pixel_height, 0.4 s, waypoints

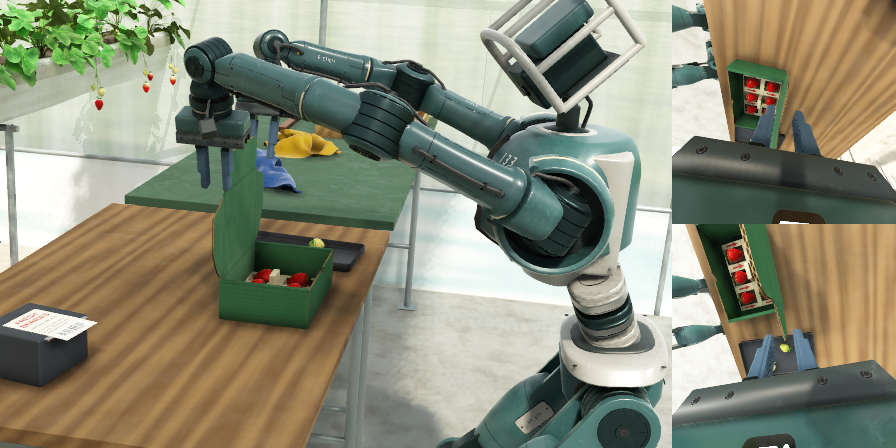R -126 397 1835, -5 97 -24, -98 0 18, 26. L -176 379 1512, 4 97 25, -98 0 18, 26. Base. Camera 643, 2 28 96, 100 -5 0

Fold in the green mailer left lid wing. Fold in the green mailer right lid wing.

R260151246500500500500 L215185250500500500500 B500500500
